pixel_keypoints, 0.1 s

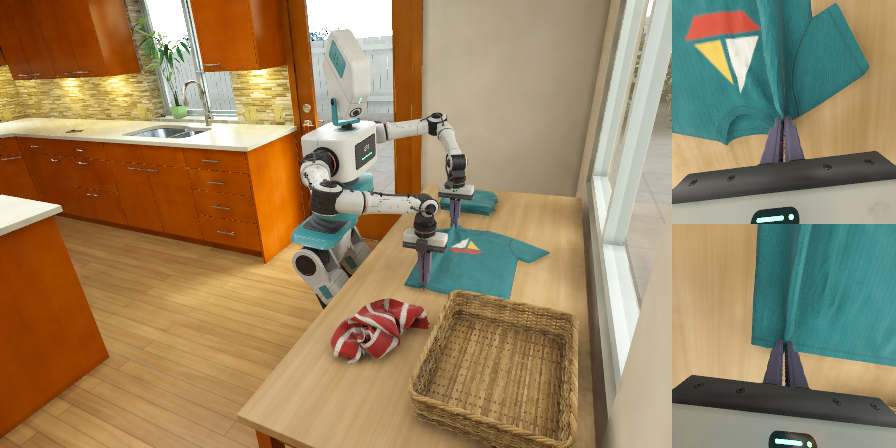R 285 179 1336, 8 91 42, 90 12 -43, 5. L 484 -1 1688, 7 91 42, -89 -13 43, 4. Base. Camera 1558, -8 -90 -42

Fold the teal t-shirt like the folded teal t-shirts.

R588522491585571490589572493 L619449493616490492618491495 B500500500
